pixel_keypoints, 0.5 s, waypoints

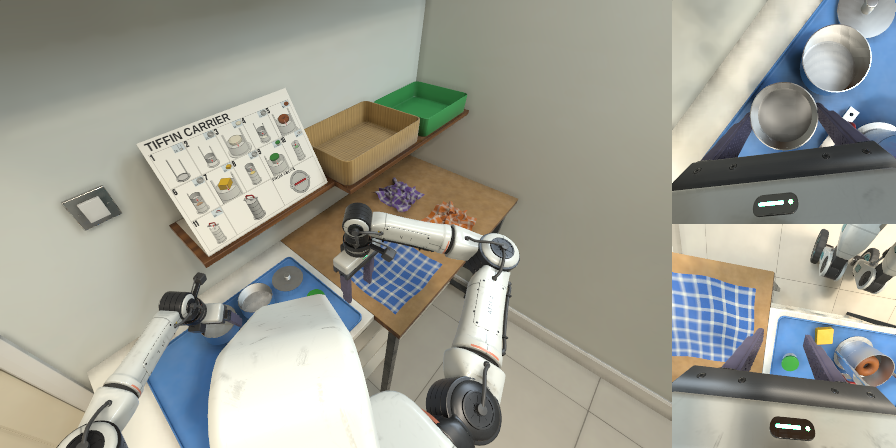R 61 179 860, 5 73 69, -69 52 -50, 74. L -359 304 945, 4 45 89, 100 -5 -2, 112. Base. Camera 900, -5 -73 -69

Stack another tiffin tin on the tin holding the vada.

R520552499 L328646243379658271331657280 B500500500
